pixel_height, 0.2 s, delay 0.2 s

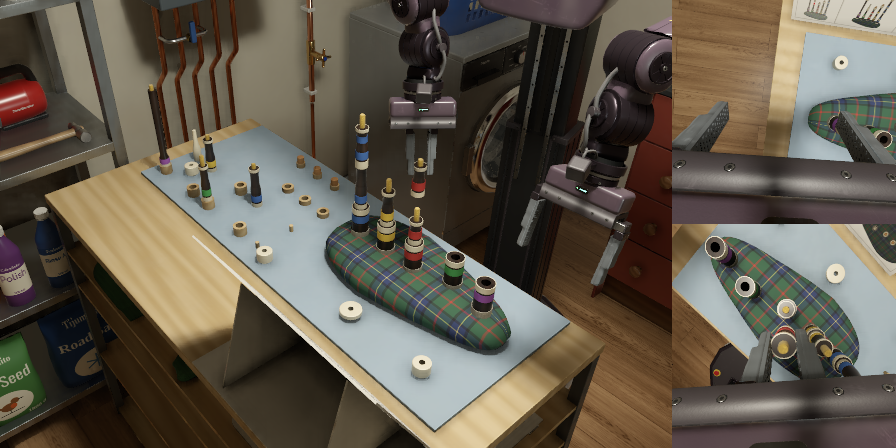R 146 629 1001, 1 96 -29, -100 1 1, 22. L 320 613 735, -25 94 -24, -69 0 73, 110. Base. Camera 903, 0 60 80, 100 0 0

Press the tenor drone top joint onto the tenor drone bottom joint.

R419176274499496500478 L560255290 B500500500
